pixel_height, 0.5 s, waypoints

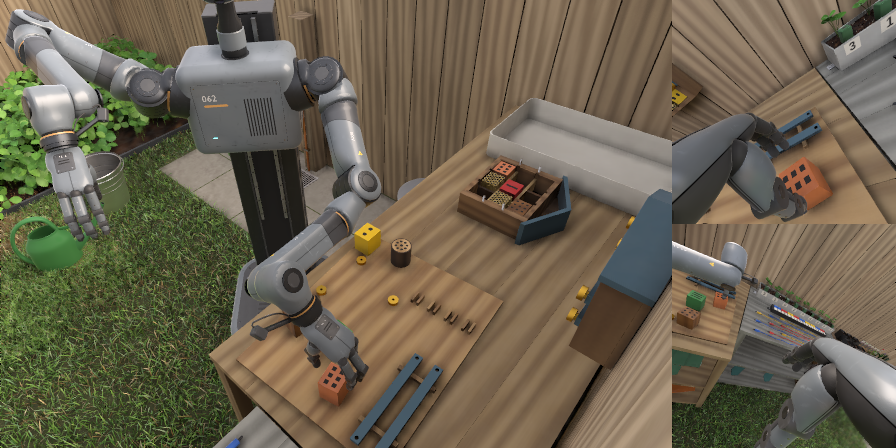R -518 623 727, 1 100 0, 37 0 -93, 96, tips 17 -13 122, 29 106 123, 6 107 125, -18 107 121. L -48 848 486, 0 100 0, -87 0 50, 64, tips 17 -6 124, 27 -87 125, 6 -87 125, -13 -40 66. Base. Camera 946, -4 68 73, 100 5 0

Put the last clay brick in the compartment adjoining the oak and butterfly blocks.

R097211324t500500500 L333371088500501500495t500496500i500501500m500502500r500500500 B500500500
